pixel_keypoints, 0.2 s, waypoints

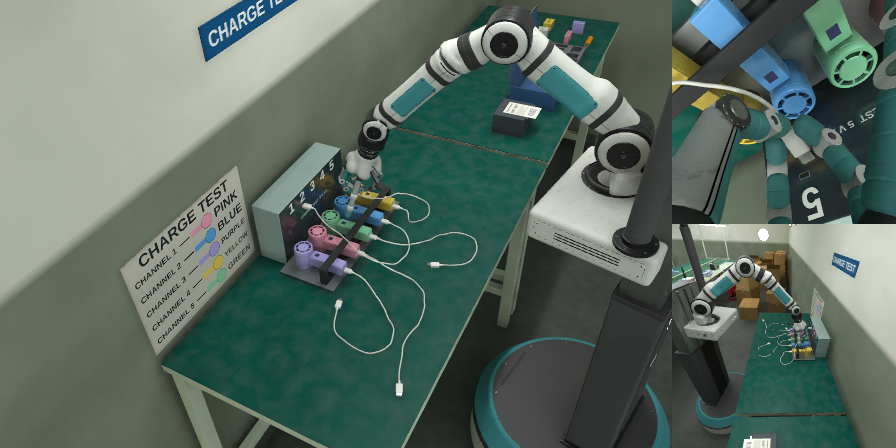R 56 -101 1773, -20 62 75, -84 -51 19, 8, tips 0 -6 139, 99 -32 141, 13 7 143, -14 8 144, -98 -31 142. Base. Camera 1218, -7 -76 -65

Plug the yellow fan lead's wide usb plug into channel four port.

R519408501512454501506449500t500496502i497501501m493502499r508500498l499500500
